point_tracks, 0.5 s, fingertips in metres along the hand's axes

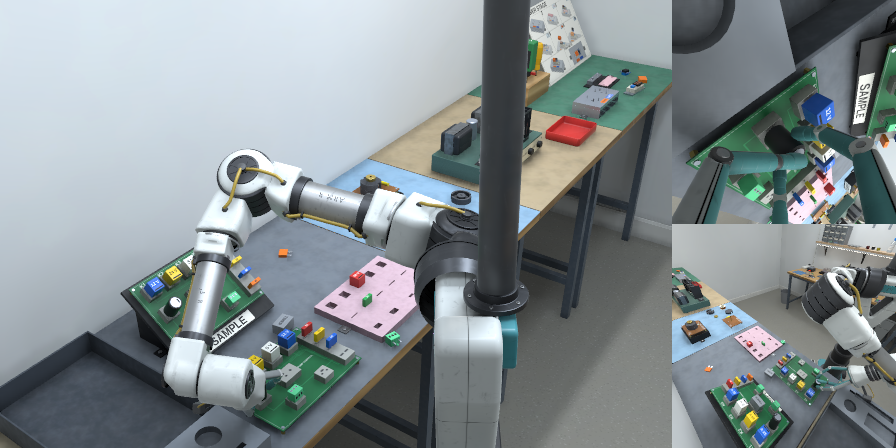R -153 322 1524, 7 25 97, 3 -97 25, 27, tips 0 20 186, 18 5 203, -20 6 203. Base. Camera 1118, -2 -86 -52
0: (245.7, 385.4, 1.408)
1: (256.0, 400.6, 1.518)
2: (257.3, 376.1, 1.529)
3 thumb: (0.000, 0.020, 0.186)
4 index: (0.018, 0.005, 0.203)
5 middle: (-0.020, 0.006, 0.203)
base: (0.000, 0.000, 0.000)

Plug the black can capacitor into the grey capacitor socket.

0: (245.7, 384.8, 1.406)
1: (256.0, 400.8, 1.516)
2: (257.4, 374.9, 1.528)
3 thumb: (0.000, 0.024, 0.183)
4 index: (0.027, 0.010, 0.203)
5 middle: (-0.027, 0.010, 0.203)
